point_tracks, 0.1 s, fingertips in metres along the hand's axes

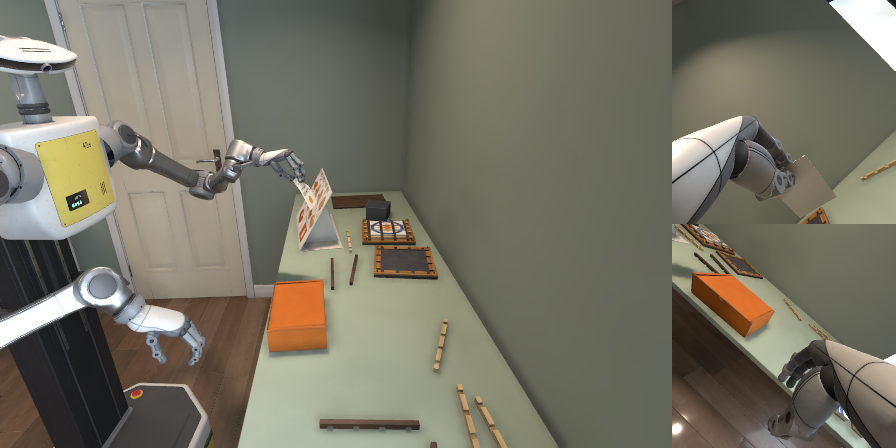R -358 296 838, 2 92 39, 98 -9 16, 48, tips 13 19 134, 25 83 135, 6 83 135, -12 84 131. L -124 -149 1236, 67 73 14, -70 56 43, 0, tips 17 -43 133, 25 -54 135, 6 -55 135, -11 -49 130. Base. Camera 1524, -2 -92 -39
0: (166.4, 309.8, 0.791)
1: (161.0, 356.0, 0.833)
2: (192.7, 351.6, 0.843)
3 thumb: (0.013, 0.019, 0.134)
4 index: (0.025, 0.083, 0.135)
5 middle: (0.006, 0.083, 0.135)
6 ring: (-0.012, 0.084, 0.131)
10: (273.2, 151.1, 1.220)
11: (296.0, 180.1, 1.241)
12: (300.0, 176.5, 1.232)
13 thumb: (0.017, -0.043, 0.133)
14 index: (0.025, -0.054, 0.135)
15 middle: (0.006, -0.055, 0.135)
16 ring: (-0.011, -0.049, 0.130)
base: (0.000, 0.000, 0.000)

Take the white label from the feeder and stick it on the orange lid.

0: (166.8, 309.4, 0.792)
1: (161.3, 355.5, 0.834)
2: (193.0, 351.2, 0.844)
4 index: (0.024, 0.083, 0.135)
5 middle: (0.006, 0.082, 0.135)
6 ring: (-0.012, 0.083, 0.131)
10: (273.4, 151.1, 1.222)
11: (296.2, 180.2, 1.242)
12: (300.1, 176.5, 1.234)
13 thumb: (0.010, -0.058, 0.126)
14 index: (0.023, -0.044, 0.131)
15 middle: (0.006, -0.049, 0.132)
16 ring: (-0.012, -0.049, 0.130)
base: (0.000, -0.001, -0.001)
